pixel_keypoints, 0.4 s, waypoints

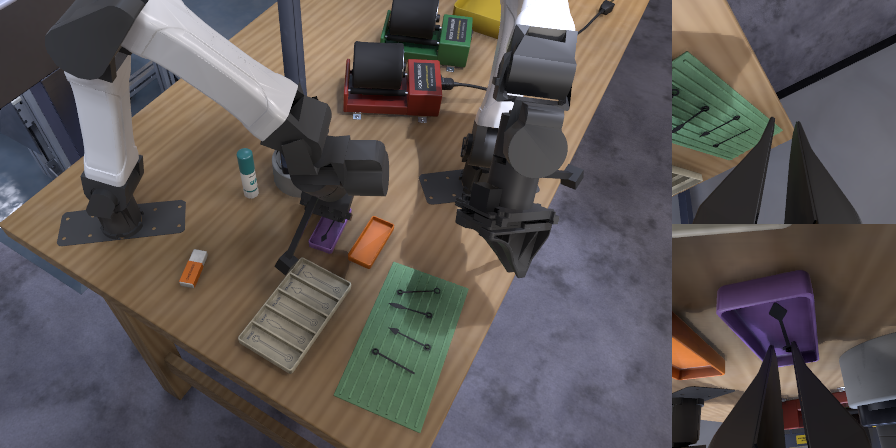R 0 -12 877, 24 8 97, -92 -30 25, 12. L 236 55 709, -11 94 33, 47 34 -81, 15. Camera 708, 1 -61 -79

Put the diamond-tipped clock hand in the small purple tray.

R474468490501485493483476492 L700429500689570500669554500
